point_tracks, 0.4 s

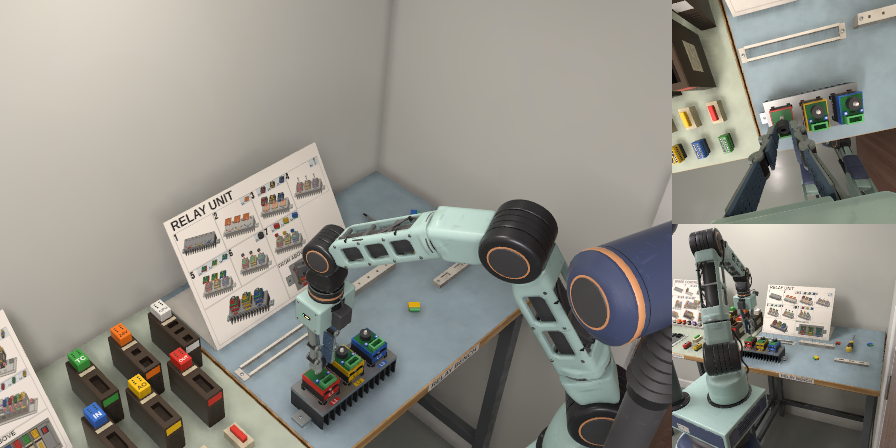R -26 252 1594, -5 74 67, 68 -47 57, 22. Base. Camera 1382, 4 -76 -65
0: (323.6, 313.6, 1.514)
1: (313.6, 362.3, 1.582)
2: (328.7, 350.1, 1.606)
base: (0.000, 0.000, 0.000)

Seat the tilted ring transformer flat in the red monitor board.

0: (306.2, 302.3, 1.540)
1: (311.6, 358.8, 1.588)
2: (324.8, 348.2, 1.609)
